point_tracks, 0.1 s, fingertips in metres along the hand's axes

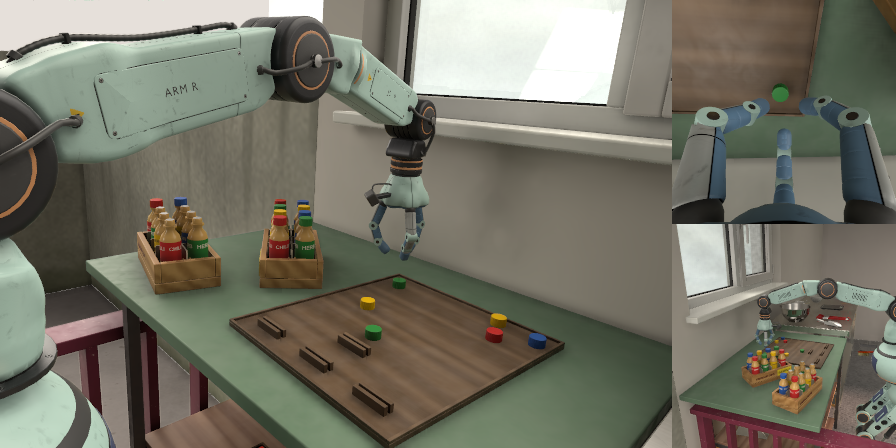R 126 48 991, -4 96 29, -21 -29 93, 38, tips 0 -27 146, 24 14 146, -23 14 147. Base. Camera 382, 6 -96 -26
0: (403.5, 187.9, 0.957)
1: (403.7, 252.6, 0.964)
2: (394.1, 242.6, 1.019)
3 thumb: (0.000, -0.027, 0.146)
4 index: (0.024, 0.014, 0.146)
5 middle: (-0.023, 0.014, 0.147)
base: (0.000, 0.000, 0.000)

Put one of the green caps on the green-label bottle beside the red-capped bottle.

0: (404.9, 206.3, 0.964)
1: (405.5, 270.3, 0.972)
2: (395.7, 259.3, 1.026)
4 index: (0.024, 0.013, 0.146)
5 middle: (-0.024, 0.014, 0.147)
